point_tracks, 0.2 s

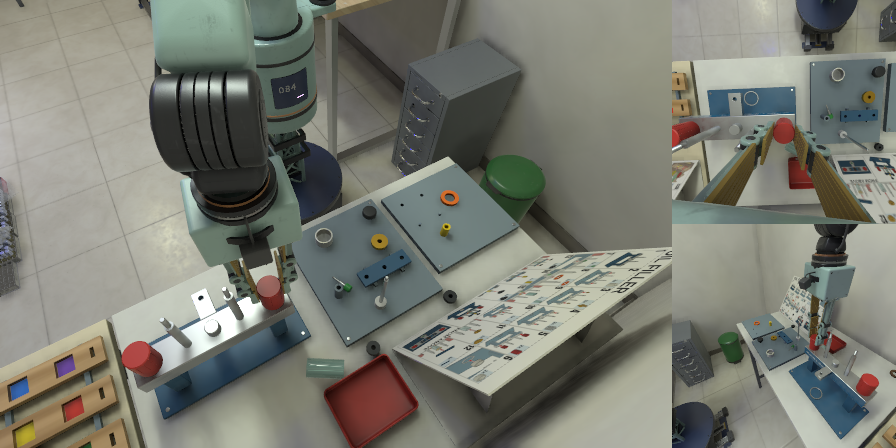R -110 96 626, -1 55 83, 94 -28 20, 39. Base. Camera 764, 0 -56 -83
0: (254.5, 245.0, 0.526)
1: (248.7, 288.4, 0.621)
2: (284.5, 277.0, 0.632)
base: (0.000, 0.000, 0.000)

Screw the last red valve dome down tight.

0: (253.7, 245.1, 0.526)
1: (250.9, 287.3, 0.622)
2: (282.3, 278.0, 0.631)
